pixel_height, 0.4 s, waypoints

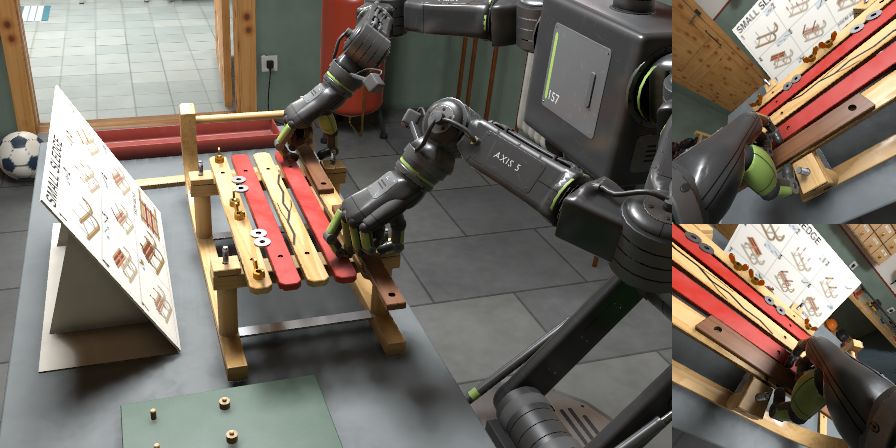R -30 563 1217, 0 100 1, -96 0 -27, 20, tips 17 22 107, 18 70 108, 7 44 64, -10 41 57, -22 41 52. L 62 563 900, 0 100 0, 96 0 26, 21, tips 17 -22 107, 18 -70 108, 6 -45 64, -10 -42 57, -22 -41 51. Base. Camera 703, 2 49 87, 100 -4 0

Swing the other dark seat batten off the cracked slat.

R306156148500500500503t499499499i499506500m500499510r500499507l500499506 L364250151500500500501t500501500i499498500m500501509r500501506l500501506 B500500500
